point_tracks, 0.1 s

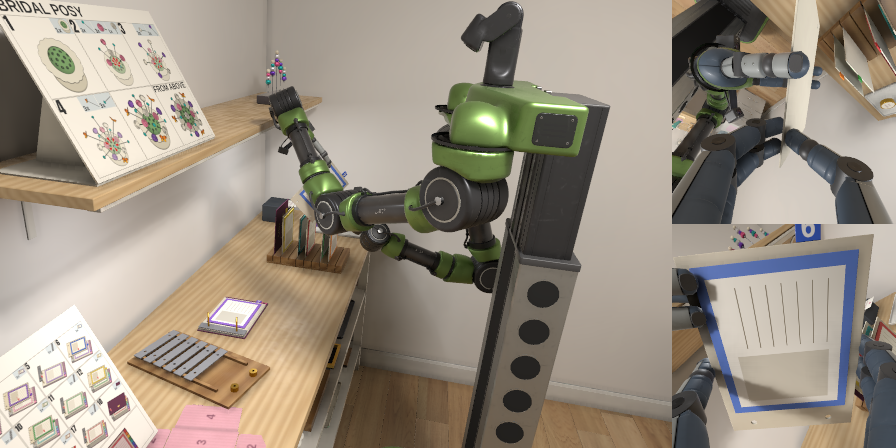R -51 -97 1496, -58 -43 69, 46 53 71, 126, tips 0 -74 146, 12 72 146, -12 73 147. L -38 -176 1458, 55 72 42, -38 -23 90, 0, tips 0 9 145, 12 -7 146, -12 -8 147. Base. Camera 760, 6 -93 -36
0: (341.3, 207.2, 1.413)
1: (306.2, 177.2, 1.444)
2: (329.5, 204.6, 1.548)
3: (0.000, -0.074, 0.146)
4: (0.012, 0.072, 0.146)
5: (-0.012, 0.073, 0.147)
10: (299.1, 131.9, 1.407)
11: (321.2, 163.7, 1.467)
12: (323.6, 164.5, 1.449)
13: (0.000, 0.009, 0.145)
14: (0.012, -0.007, 0.146)
15: (-0.012, -0.008, 0.147)
base: (0.000, 0.000, 0.000)

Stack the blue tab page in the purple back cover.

0: (340.7, 207.3, 1.412)
1: (306.6, 178.5, 1.447)
2: (328.0, 203.6, 1.543)
3: (0.000, -0.067, 0.148)
4: (0.012, 0.066, 0.148)
5: (-0.012, 0.068, 0.149)
10: (294.0, 126.2, 1.387)
11: (316.4, 158.5, 1.448)
12: (319.1, 159.4, 1.428)
13: (0.000, 0.011, 0.145)
14: (0.012, -0.010, 0.146)
15: (-0.012, -0.011, 0.147)
